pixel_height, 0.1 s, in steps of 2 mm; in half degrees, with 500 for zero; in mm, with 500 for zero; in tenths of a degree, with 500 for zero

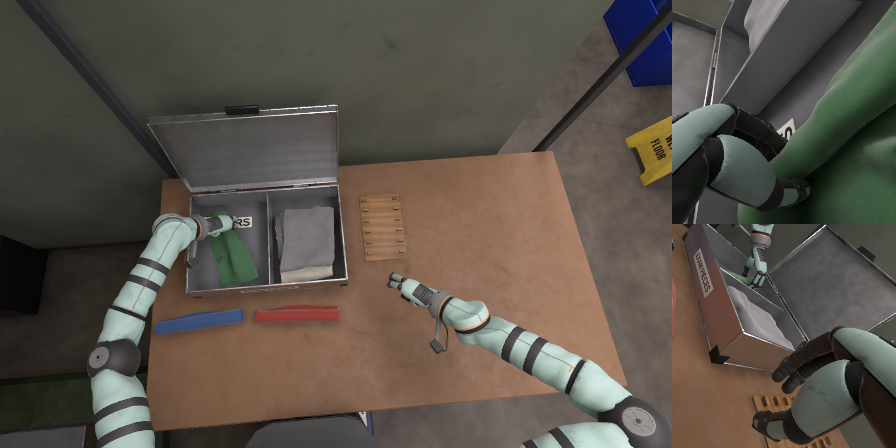R 154 929 172, -26 94 22, -71 -34 61, 28, tips 13 19 104, 18 60 105, 3 59 105. L -300 1013 358, -11 97 21, -89 0 -46, 16, tips 13 -25 105, 18 -53 105, 3 -53 106. Base. Camera 1891, 0 94 35, 100 0 0

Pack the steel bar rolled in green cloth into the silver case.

R397289481500500500499t500499500i500500500m500500500 L226227438500500500484t500496499i500503499m500502499 B500500500
